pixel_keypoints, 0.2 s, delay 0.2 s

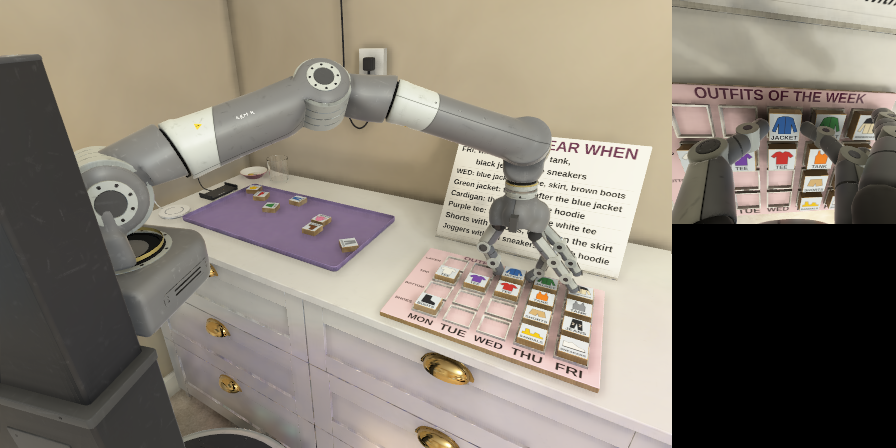R 388 99 868, 11 90 42, 84 14 -52, 41, tips 0 -32 175, 30 115 164, 0 32 178, -30 114 166. Base. Camera 533, -4 -89 -45

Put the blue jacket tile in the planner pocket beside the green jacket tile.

R679485497658555500692564495t500495500i500500500m500504500r500497503 B500500500
